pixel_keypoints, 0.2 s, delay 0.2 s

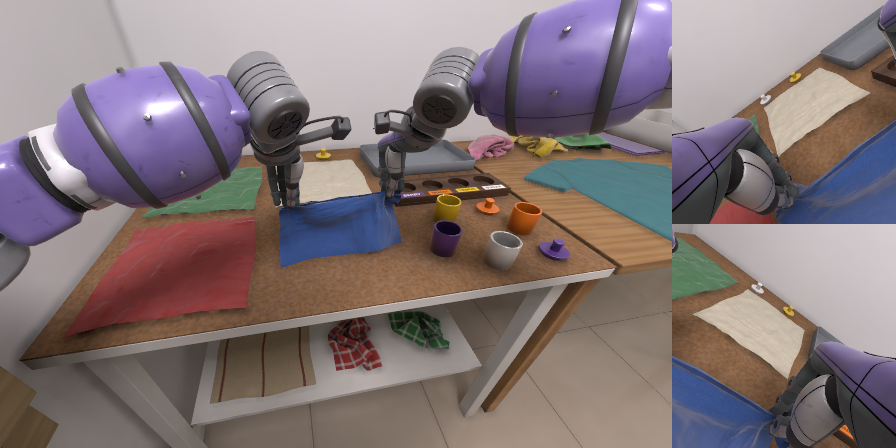R 101 -69 529, 0 80 60, -20 -59 78, 0, tips 16 35 124, 22 48 125, 7 46 123, -12 47 121. L -80 -45 495, -1 79 62, 20 61 -77, 0, tips 12 -42 124, 21 -45 124, 2 -48 126, -13 -47 122. Base. Head -12 35. Camera 364, 0 -81 -58

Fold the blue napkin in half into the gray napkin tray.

R561315460553419470550412470t505537482i496477488m498492496 L446323462453433471453425471t509460477i497519490m503512493r500499500
